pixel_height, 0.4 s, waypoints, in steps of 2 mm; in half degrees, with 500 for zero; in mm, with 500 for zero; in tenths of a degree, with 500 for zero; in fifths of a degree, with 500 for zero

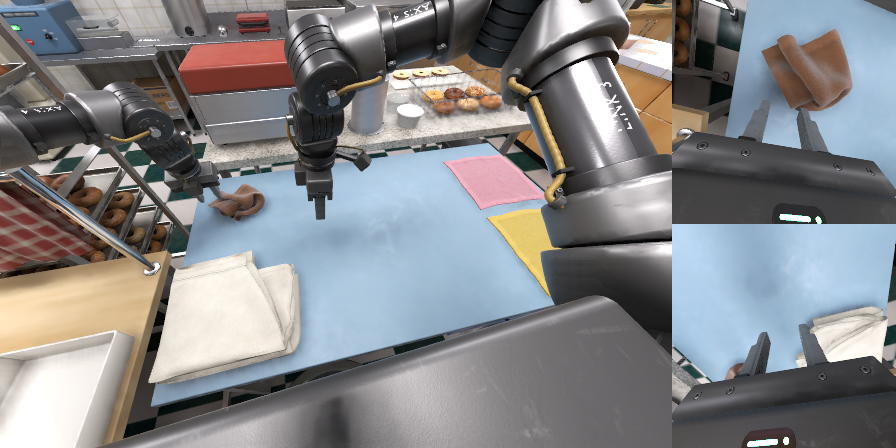R -37 379 352, -3 100 -1, 10 -1 -99, 41. L -369 464 471, -7 96 26, 96 0 26, 39. Base. Head -14 52. Camera 1422, 0 78 62, 100 0 0

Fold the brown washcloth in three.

R319205521 L206195463511447500497 B500500500
